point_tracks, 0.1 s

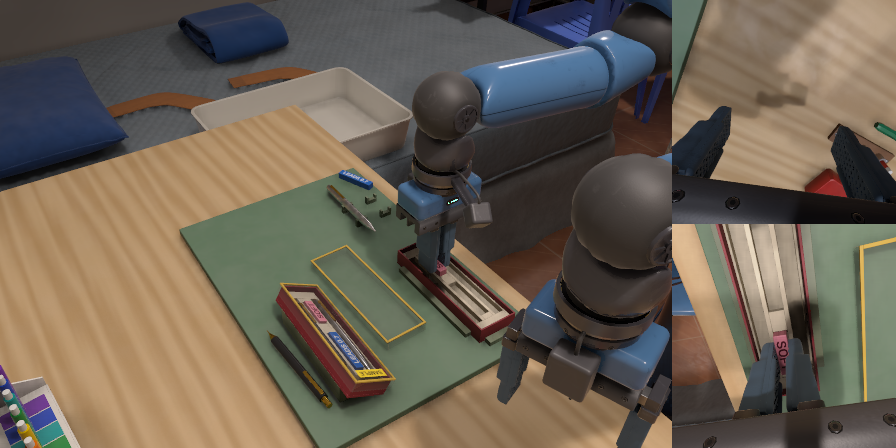R 131 44 833, 4 79 62, -86 34 -38, 11. L 200 167 548, 3 78 62, 77 38 -51, 94. Camera 597, -3 -78 -62
0: (439.2, 181.6, 0.759)
1: (442.5, 251.9, 0.839)
2: (423.9, 260.4, 0.827)
10: (595.6, 319.5, 0.473)
11: (630.2, 450.9, 0.519)
12: (504.7, 381.2, 0.577)

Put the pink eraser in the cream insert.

0: (439.8, 182.0, 0.761)
1: (444.5, 251.9, 0.842)
2: (421.7, 262.0, 0.827)
10: (595.0, 320.3, 0.473)
11: (629.7, 451.6, 0.518)
12: (504.2, 381.8, 0.577)
